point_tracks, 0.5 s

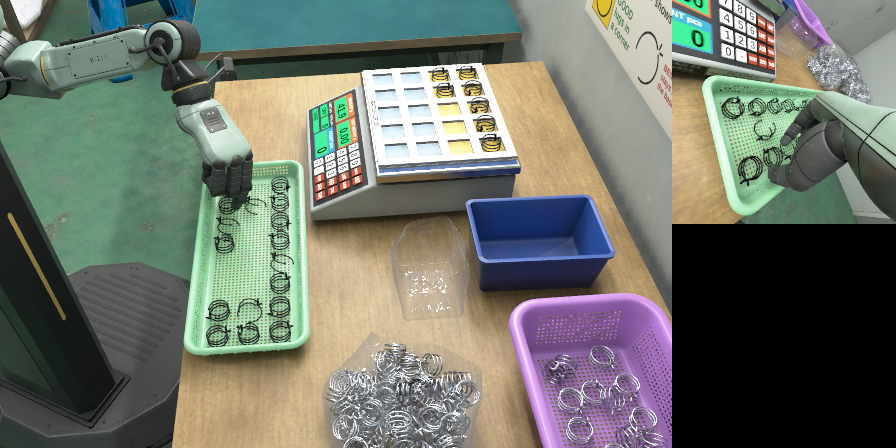R -189 -53 1165, -11 79 61, 67 51 -54, 21, tips 19 28 149, 20 84 150, 8 52 89, -13 48 79. Base. Camera 822, -4 -70 -71
0: (226.2, 131.6, 1.092)
1: (218.8, 186.4, 1.176)
2: (232.4, 197.8, 1.155)
3: (0.019, 0.028, 0.149)
4: (0.020, 0.084, 0.150)
5: (0.008, 0.052, 0.089)
6: (-0.013, 0.048, 0.079)
base: (0.000, 0.000, 0.000)

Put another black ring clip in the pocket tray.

0: (227.8, 139.2, 1.103)
1: (223.7, 195.7, 1.182)
2: (230.3, 201.4, 1.171)
3: (0.019, 0.036, 0.149)
4: (0.021, 0.074, 0.151)
6: (-0.013, 0.049, 0.078)
